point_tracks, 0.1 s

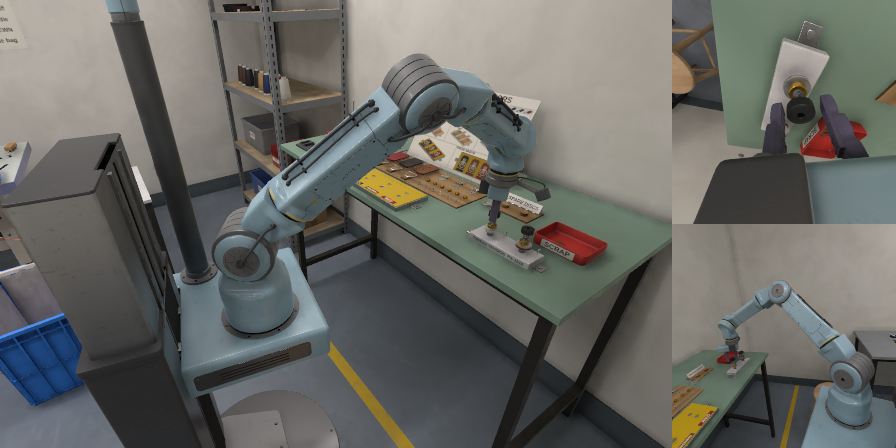R 386 -20 883, 3 86 51, 48 -46 74, 36. Base. Camera 1386, -3 -86 -52
0: (502.7, 168.9, 0.822)
1: (490.8, 220.0, 0.862)
2: (494.4, 209.7, 0.904)
base: (0.000, 0.000, 0.000)

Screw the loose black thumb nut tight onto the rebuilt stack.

0: (506.0, 169.0, 0.821)
1: (497.7, 219.0, 0.866)
2: (493.3, 210.8, 0.900)
